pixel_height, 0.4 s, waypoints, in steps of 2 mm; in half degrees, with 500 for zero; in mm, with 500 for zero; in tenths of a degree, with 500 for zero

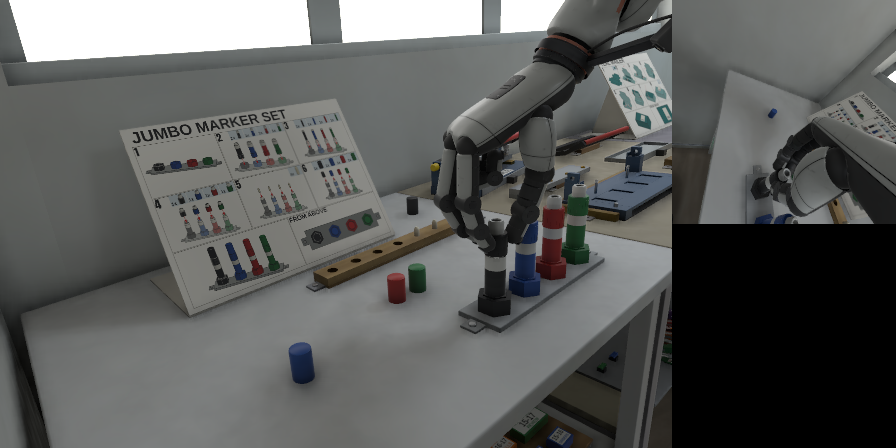R 176 203 520, 0 100 0, -100 0 -6, 17, tips 21 47 176, 34 85 178, 9 85 177, -14 57 86, -30 57 77. Base. Camera 1167, -3 32 95, 100 10 0

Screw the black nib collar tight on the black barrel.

R497231482501551500485t502518494i498490497m500491496r500501496l499502496 B500500500
